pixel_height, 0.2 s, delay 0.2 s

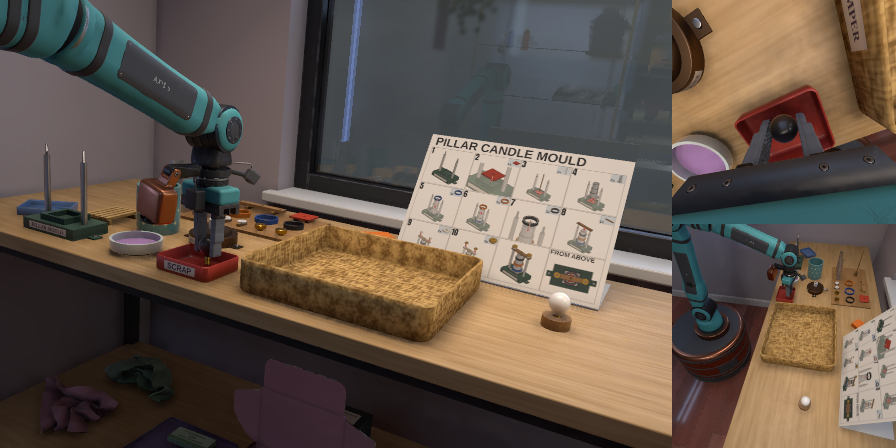R -209 336 1085, 0 100 -1, 77 0 -64, 34. Camera 377, 2 24 97, 100 -9 0

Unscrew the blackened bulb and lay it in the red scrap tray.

R193256028500500500497
